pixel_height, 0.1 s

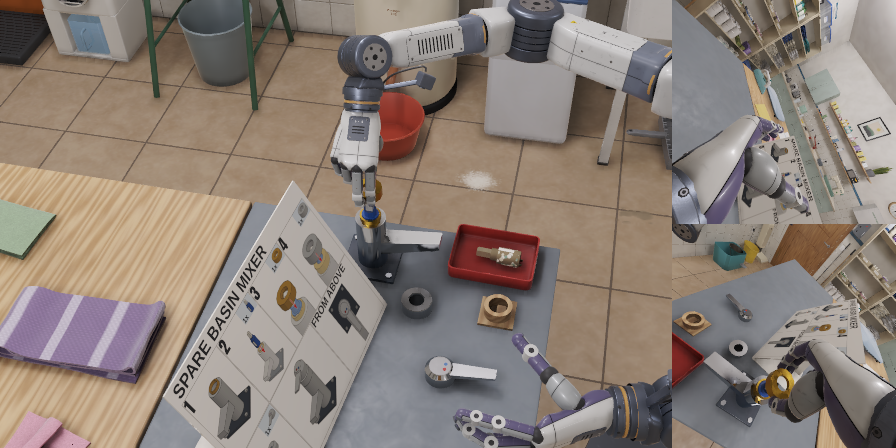R -20 1033 1042, 0 100 0, -19 0 -98, 40, tips 15 19 124, 23 73 125, 6 74 125, -10 42 56, -22 42 51. L 122 882 559, -77 -15 62, 63 -18 75, 96, tips 15 12 123, 21 -106 124, 4 -106 125, -13 -107 122, -28 -104 102. Camera 1218, -5 73 68, 100 7 0

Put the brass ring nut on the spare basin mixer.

R368188184500500501485t501522495i499490498m500489497r500500501l501499501 L493379337
